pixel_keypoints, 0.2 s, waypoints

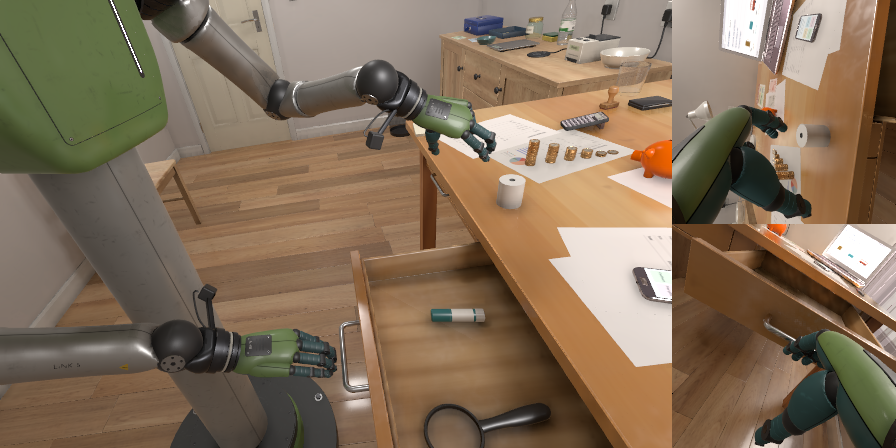R -61 248 634, 41 62 67, 90 -38 -20, 96, tips 15 -8 124, 21 102 125, 4 102 126, -12 103 122, -28 101 104. L 248 -145 707, 50 37 78, -80 -16 58, 87, tips 14 5 125, 24 -98 126, 6 -98 126, -10 -40 66, -22 -39 59. Camera 570, -14 -81 -56

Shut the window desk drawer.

R441661499448716498502688500t500500501i500500499m500500500r500500500l500500499 L606336500595389502652392498t500500500i500500500m500500500r500500500l500499500
